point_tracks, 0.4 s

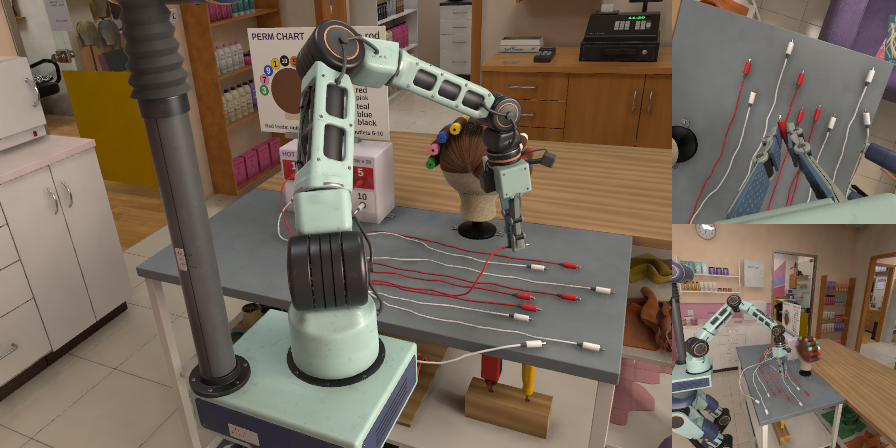R 374 33 1209, 25 87 42, 11 41 -91, 12. Base. Camera 702, -8 -90 -43
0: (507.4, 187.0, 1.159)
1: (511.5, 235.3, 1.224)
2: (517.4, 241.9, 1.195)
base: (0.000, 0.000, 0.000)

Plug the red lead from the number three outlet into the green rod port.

0: (473.4, 168.9, 1.199)
1: (477.0, 216.9, 1.264)
2: (482.7, 220.1, 1.247)
